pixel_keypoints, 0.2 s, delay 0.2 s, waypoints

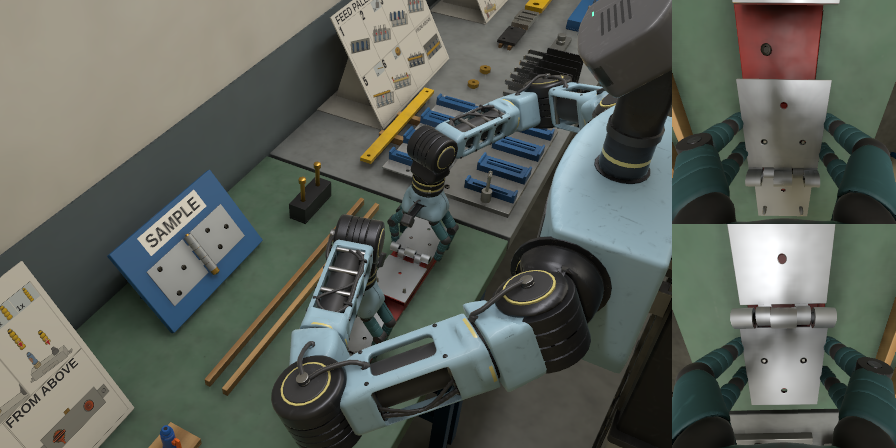R 167 33 1376, -1 75 66, -87 -34 37, 74, tips 19 -45 131, 19 45 131, -19 45 131, -19 -45 131. L 33 188 1199, -1 75 66, 87 33 -37, 73, tips 19 44 131, 19 -45 131, -19 -46 131, -19 44 131. Base. Camera 980, 0 -75 -66

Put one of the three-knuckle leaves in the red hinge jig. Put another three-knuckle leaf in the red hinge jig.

R588459506601539507565520503t500505500i500493500m500494500r500507500 L519595506538681508499654503t500493500i500510500m500511500r500490500 B500500500
